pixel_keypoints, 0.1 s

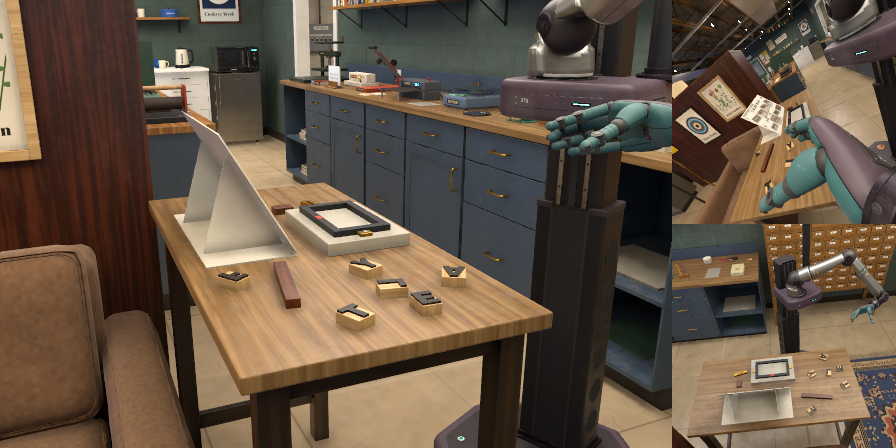R 332 -124 911, -94 34 5, -7 -33 94, 96, tips 15 -12 123, 21 106 124, 4 106 125, -13 107 122, -28 104 102. Base. Camera 450, -1 -96 -29

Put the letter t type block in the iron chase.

R813324500748379508718358493i496500500m501449480r500456492l502471507 B500500500
